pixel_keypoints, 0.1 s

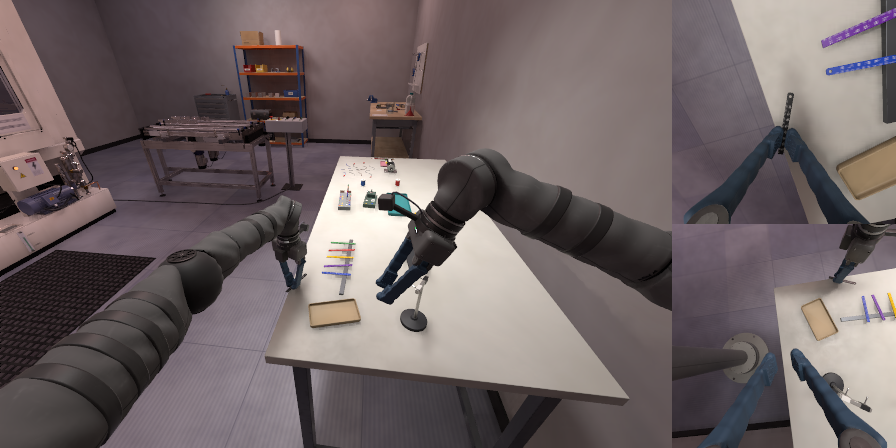R 98 126 518, -42 76 50, 10 -50 86, 22. L -136 187 844, 0 86 50, 84 28 -47, 4. Camera 601, 0 -86 -51

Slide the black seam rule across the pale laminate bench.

R584529501550605506548585496 L452540505459590500453583509
